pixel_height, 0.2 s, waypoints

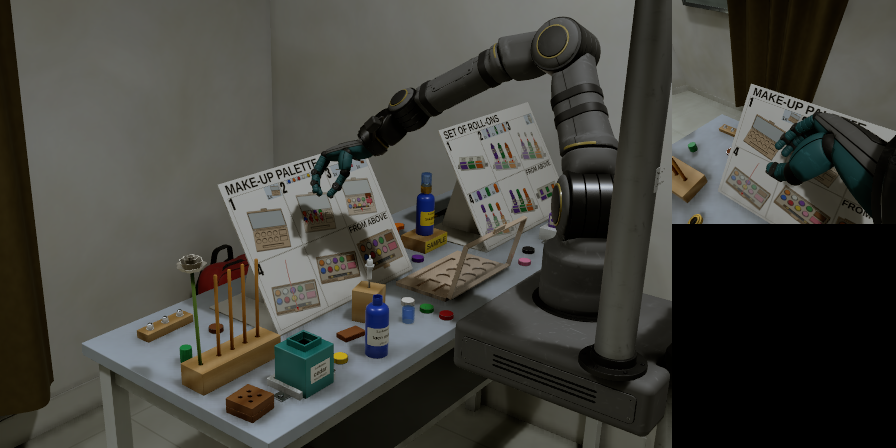R -20 488 1524, -36 83 -43, -77 0 64, 20, tips 13 23 104, 18 55 105, 3 55 105. Base. Camera 739, 0 34 94, 100 0 0

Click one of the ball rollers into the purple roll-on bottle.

R324189250500500500501t500499501i500500500m500500500 B515553498
